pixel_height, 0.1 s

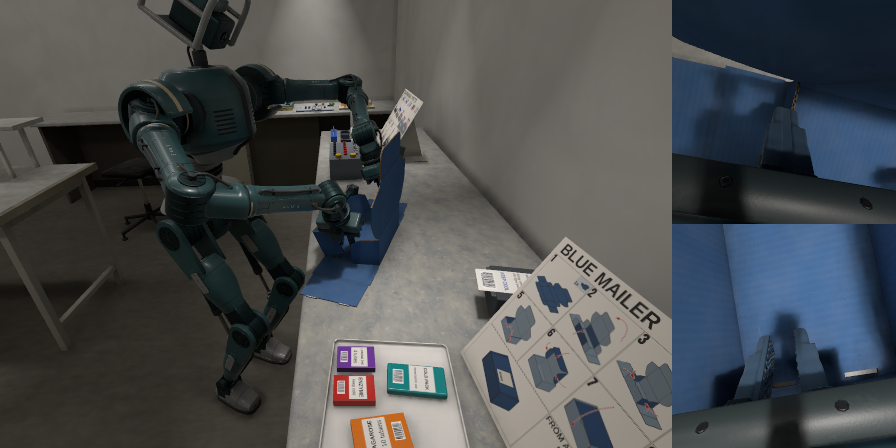R 12 516 855, 18 86 47, 94 -1 -34, 20. L 141 462 1014, 33 94 -12, -34 0 -94, 0. Base. Camera 551, -2 47 88, 100 4 0

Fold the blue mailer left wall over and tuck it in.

R350245021500500501500 L386199083501500500501 B500500500
